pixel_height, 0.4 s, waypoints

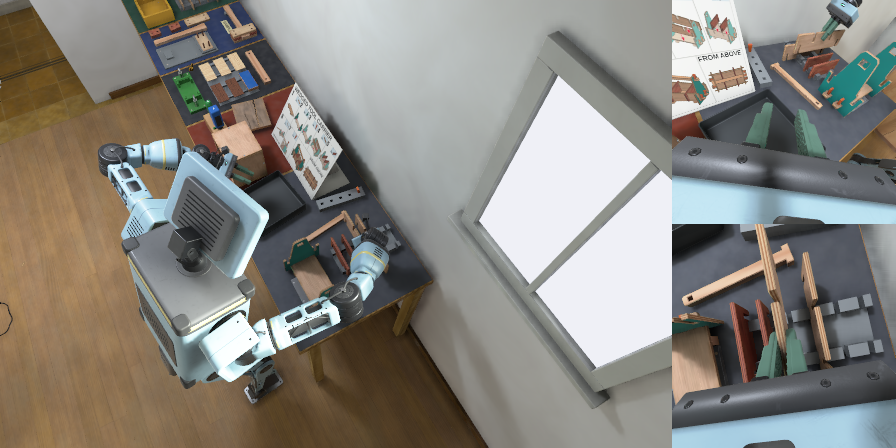R 93 1651 846, -22 86 46, 89 -1 45, 8. L -353 1555 1075, 86 47 -18, -21 0 -98, 30. Base. Camera 1791, 0 87 48, 100 0 0

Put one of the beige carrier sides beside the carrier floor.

R329256183500495501492 L248177237 B500500500
